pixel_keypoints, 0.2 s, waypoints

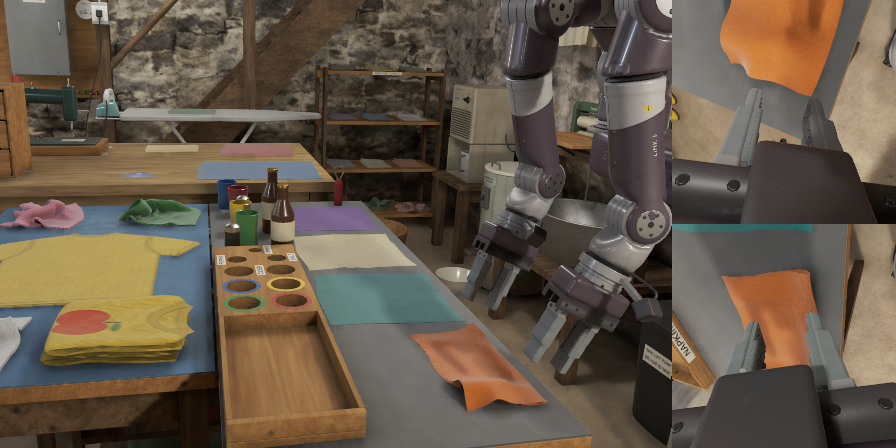R 249 125 1067, -42 90 10, 87 37 33, 39. L 295 184 869, -45 86 23, 88 38 29, 38. Base. Camera 486, 3 -96 -28

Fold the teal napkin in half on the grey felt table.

R639493473603591483638599481 L707559481698682488657673487 B500500500
